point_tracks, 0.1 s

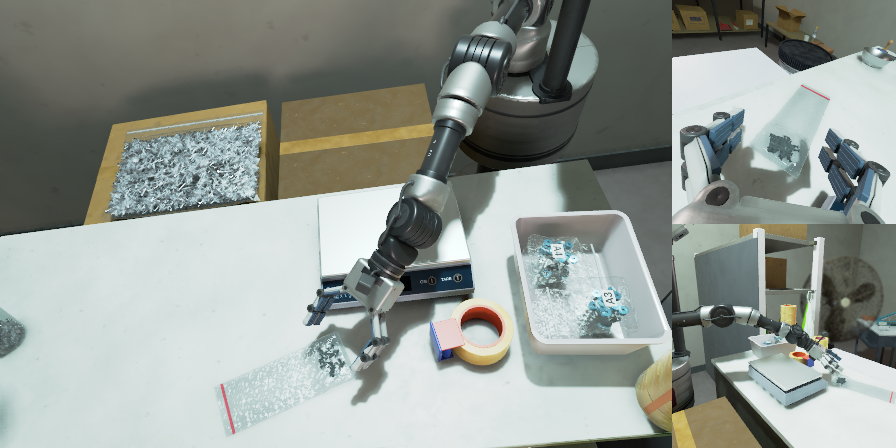R -2 214 866, -53 83 17, -70 -53 48, 110. Camera 899, -14 -57 -81
0: (369.9, 287.9, 0.846)
1: (360.1, 366.6, 0.835)
2: (309.8, 319.3, 0.897)

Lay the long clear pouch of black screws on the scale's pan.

0: (362.3, 297.8, 0.866)
1: (352.7, 375.7, 0.847)
2: (302.5, 330.1, 0.910)
